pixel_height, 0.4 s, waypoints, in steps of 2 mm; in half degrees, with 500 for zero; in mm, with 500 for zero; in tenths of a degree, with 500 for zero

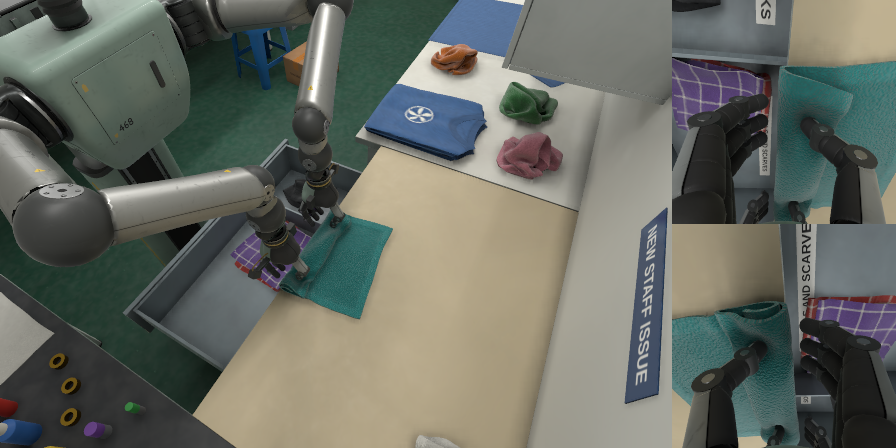R -150 784 429, 5 100 0, -87 5 50, 34, tips 0 -27 145, 23 25 147, 0 25 147, -23 25 147. L -67 782 583, 2 100 -3, 87 -3 -49, 34, tips 0 27 145, 23 -25 147, 0 -25 147, -23 -25 147. Base. Camera 1592, -4 81 59, 100 4 0

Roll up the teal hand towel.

R285268403500500500498t500502499i500500500m500500500r500500500 L320217404501500501497t500498500i500500500m500500500r500500500 B500500500
